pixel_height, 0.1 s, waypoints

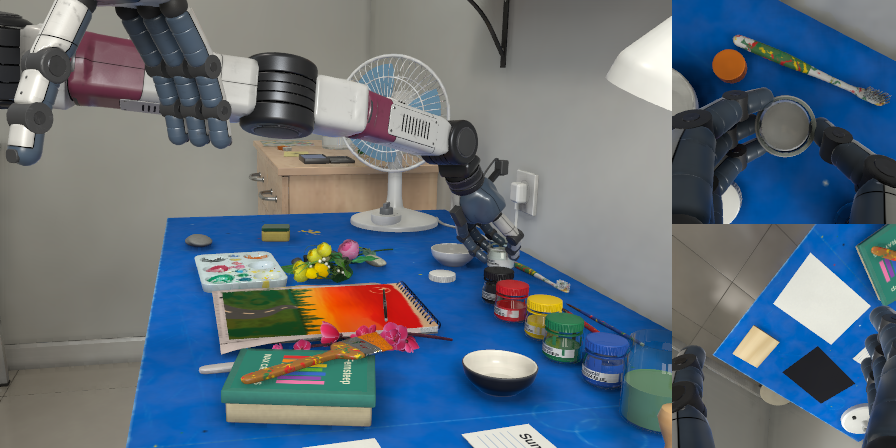R -148 40 494, 0 100 0, 56 0 83, 126, tips 0 -75 145, 23 74 147, 0 74 147, -23 74 147. L 287 294 1188, 47 82 33, 58 0 -82, 38, tips 0 29 145, 23 -17 146, 0 -26 146, -23 -20 146. Camera 351, 0 21 98, 100 -1 0

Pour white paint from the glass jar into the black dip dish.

R122131311 L500220115501525501485t500487497i500506498m500506499r500508498
